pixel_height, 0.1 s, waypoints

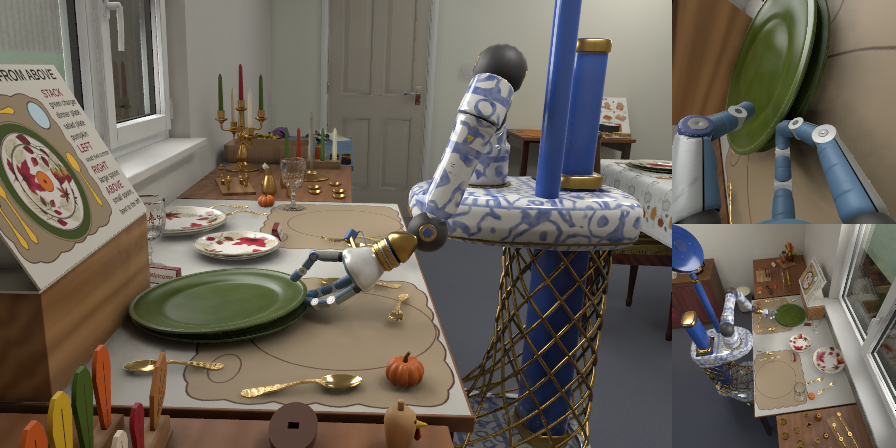R -41 419 1066, -85 52 2, 52 85 -1, 22, tips 0 -45 147, 1 -2 141, -10 4 147. Base. Camera 457, 0 25 97, 100 -2 0

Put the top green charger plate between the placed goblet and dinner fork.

R303290046499500509503t500500500i505493502m505499498 B500501500
